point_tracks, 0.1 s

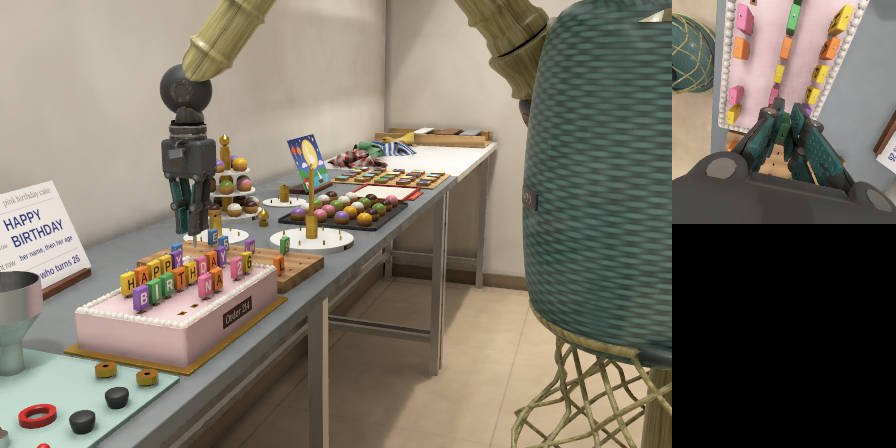R -255 -3 1210, -1 97 24, -93 -9 35, 11. Base. Camera 447, 0 -97 -23
0: (188.2, 153.9, 1.181)
1: (198.8, 222.1, 1.204)
2: (183.7, 220.5, 1.215)
base: (0.000, 0.000, 0.000)

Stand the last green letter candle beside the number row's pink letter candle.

0: (187.1, 158.4, 1.129)
1: (195.5, 229.3, 1.154)
2: (185.3, 228.2, 1.161)
